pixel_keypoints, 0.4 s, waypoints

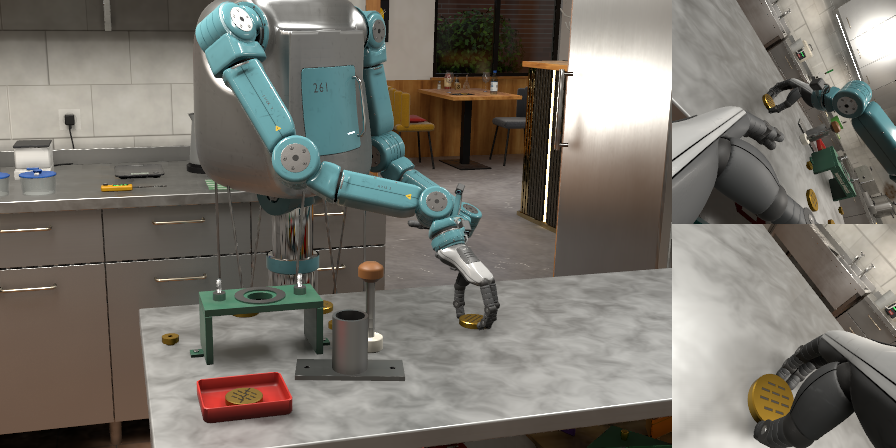R 261 176 1589, 0 97 23, 57 19 -80, 50, tips 15 13 124, 21 79 126, 5 77 125. L 202 28 1853, -84 -1 -54, -47 -50 73, 96, tips 15 12 123, 21 -106 124, 4 -106 125. Base. Camera 556, 1 -97 -23

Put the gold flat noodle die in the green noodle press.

R638546500626631496646643505t501519497i499488498m500495499 L630518500 B500500500
